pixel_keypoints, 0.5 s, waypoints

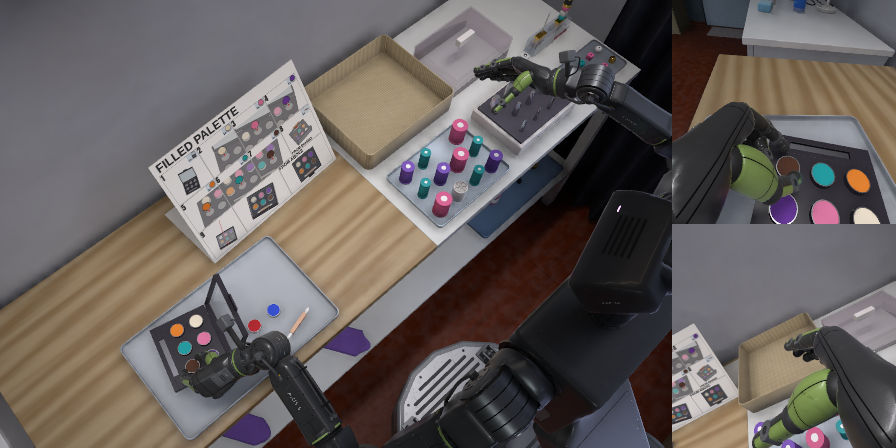R 337 -298 1380, -84 41 36, -20 -84 51, 96, tips 15 -12 123, 21 106 124, 4 106 125, -13 107 122, -28 104 102. L -310 306 1342, -56 -3 83, 60 -71 37, 14, tips 15 -26 124, 15 -67 126, 6 -43 74, -10 -40 65, -21 -39 60. Base. Camera 1378, 1 -46 -89

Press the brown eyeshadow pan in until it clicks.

R701258500 L378728498360702496353714499t500494500i501511500m500500500r500500500l500500500
